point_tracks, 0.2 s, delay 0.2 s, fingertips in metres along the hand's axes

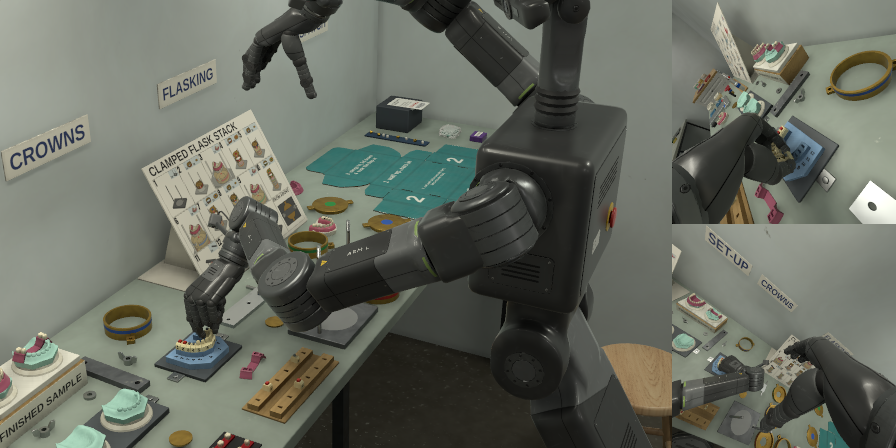R -93 -225 1478, 0 90 43, -90 -19 40, 96, tips 15 -12 123, 21 106 124, 4 106 125, -13 107 122, -28 104 102. L -237 196 1665, 1 93 37, 75 -25 61, 3, tips 16 -34 125, 16 -59 125, 7 -46 62, -10 -43 56, -22 -42 51. Base. Camera 944, 0 -90 -43
0: (275.7, 12.7, 1.425)
1: (309.3, 90.7, 1.454)
2: (247.7, 81.5, 1.501)
3 thumb: (0.015, -0.012, 0.123)
4 index: (0.021, 0.106, 0.124)
5 middle: (0.004, 0.106, 0.125)
6 ring: (-0.013, 0.107, 0.122)
7 little: (-0.028, 0.104, 0.102)
10: (202.4, 269.8, 1.621)
11: (212.0, 326.8, 1.672)
12: (201.4, 330.9, 1.658)
13 thumb: (0.016, -0.034, 0.125)
14 index: (0.016, -0.059, 0.125)
15 middle: (0.007, -0.046, 0.062)
16 ring: (-0.010, -0.043, 0.056)
17 little: (-0.022, -0.042, 0.051)
base: (0.000, 0.000, 0.000)

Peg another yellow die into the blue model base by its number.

0: (275.7, 12.7, 1.426)
1: (309.3, 90.6, 1.454)
2: (247.8, 81.4, 1.501)
10: (204.7, 273.6, 1.617)
11: (211.7, 329.5, 1.672)
12: (202.6, 333.1, 1.660)
13 thumb: (0.017, -0.046, 0.121)
14 index: (0.018, -0.048, 0.121)
